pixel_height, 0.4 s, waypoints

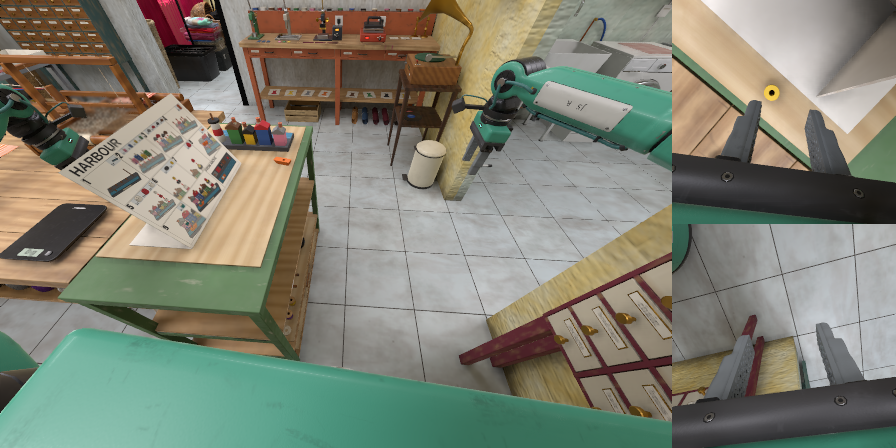R 377 369 535, -1 100 1, 14 -1 99, 56. L -634 393 508, 28 95 14, 47 0 -88, 40. Base. Camera 556, 0 76 65, 100 0 0

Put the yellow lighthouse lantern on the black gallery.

R469162187500500500500 L138198060503530496500 B500500500
